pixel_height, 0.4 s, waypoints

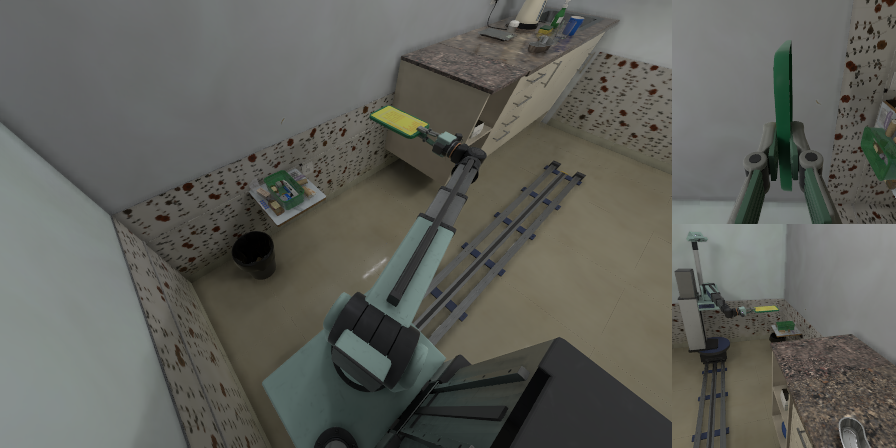R 336 543 877, -68 -5 73, -3 100 3, 9. Base. Camera 976, 0 80 61, 100 0 0

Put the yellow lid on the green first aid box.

R383150358501502500491 B500500500
